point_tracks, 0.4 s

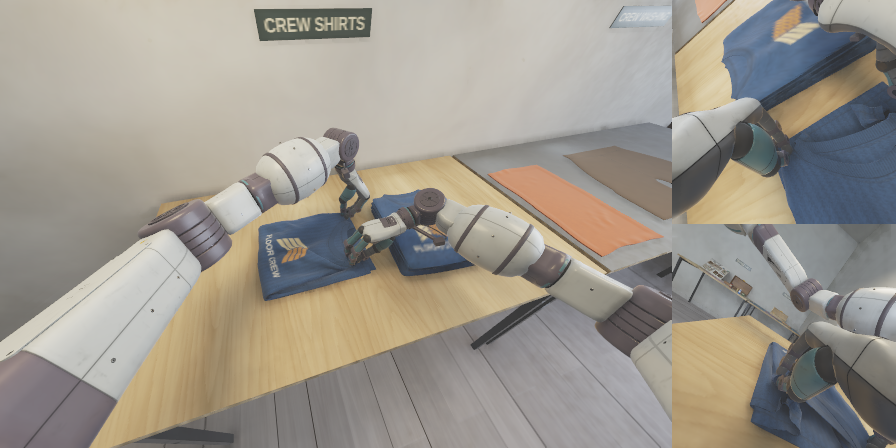R 60 100 660, -51 70 49, -81 -20 -55, 0, tips 22 53 151, 30 71 155, 6 67 153. L 32 -40 808, -40 72 56, -87 -11 -47, 0, tips 21 -55 150, 31 -66 154, 6 -67 153. Base. Head -5 45. Camera 588, 0 -71 -71
0: (380.0, 228.8, 0.601)
1: (357.8, 257.4, 0.665)
2: (352.6, 256.6, 0.654)
3: (0.022, 0.053, 0.151)
4: (0.030, 0.071, 0.155)
5: (0.006, 0.067, 0.153)
10: (359.1, 184.5, 0.740)
11: (341.5, 211.5, 0.803)
12: (346.2, 212.2, 0.813)
13: (0.021, -0.055, 0.150)
14: (0.031, -0.066, 0.154)
15: (0.006, -0.067, 0.153)
base: (0.000, 0.000, 0.000)
head: (-0.089, 0.786)

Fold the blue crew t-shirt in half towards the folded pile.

0: (378.4, 228.8, 0.597)
1: (359.8, 257.8, 0.669)
2: (351.0, 256.9, 0.652)
3: (0.021, 0.039, 0.153)
4: (0.029, 0.075, 0.155)
5: (0.006, 0.076, 0.154)
10: (357.0, 183.9, 0.737)
11: (340.2, 211.4, 0.802)
12: (347.4, 212.1, 0.815)
13: (0.022, -0.041, 0.154)
14: (0.031, -0.074, 0.155)
15: (0.006, -0.075, 0.155)
